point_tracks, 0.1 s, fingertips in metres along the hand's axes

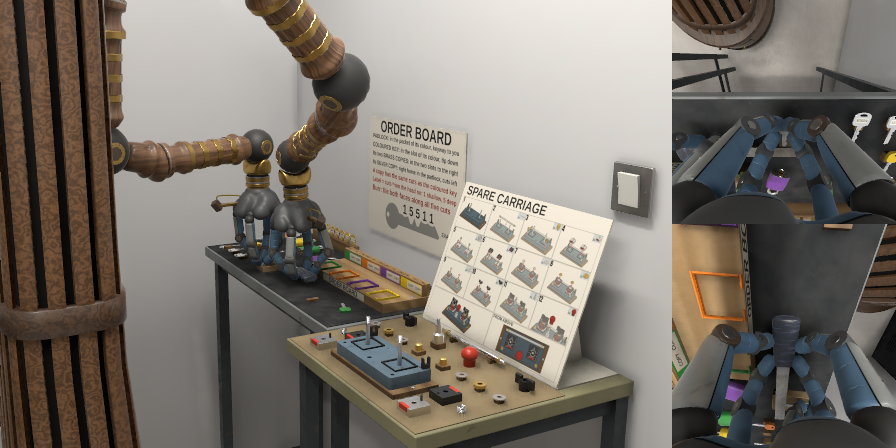R -85 112 2037, 5 96 26, -97 -2 24, 36, tips 0 -30 176, 26 7 175, 4 25 176, -24 -7 175. L -193 84 2121, 0 97 22, -95 -6 29, 10, tips 0 10 179, 12 -1 179, 0 -20 179, -21 1 179. Base. Camera 598, 0 -97 -23
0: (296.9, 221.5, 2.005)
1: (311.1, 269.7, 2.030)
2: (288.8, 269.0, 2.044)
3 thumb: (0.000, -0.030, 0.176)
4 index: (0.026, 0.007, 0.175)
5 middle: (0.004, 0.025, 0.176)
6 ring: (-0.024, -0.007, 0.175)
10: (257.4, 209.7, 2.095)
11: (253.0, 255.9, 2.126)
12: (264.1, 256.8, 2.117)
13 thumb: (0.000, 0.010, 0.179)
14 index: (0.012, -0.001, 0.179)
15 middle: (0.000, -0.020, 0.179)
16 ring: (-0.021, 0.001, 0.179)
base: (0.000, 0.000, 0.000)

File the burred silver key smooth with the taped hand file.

0: (295.0, 220.9, 2.016)
1: (306.4, 268.7, 2.042)
2: (290.1, 268.4, 2.052)
3 thumb: (0.001, -0.011, 0.165)
4 index: (0.008, -0.015, 0.164)
5 middle: (-0.015, 0.002, 0.162)
6 ring: (-0.005, 0.014, 0.164)
10: (257.4, 210.0, 2.095)
11: (254.8, 256.3, 2.125)
12: (262.1, 256.9, 2.119)
13 thumb: (0.000, -0.004, 0.171)
14 index: (-0.010, 0.000, 0.165)
15 middle: (0.000, 0.002, 0.166)
16 ring: (0.000, 0.000, 0.167)
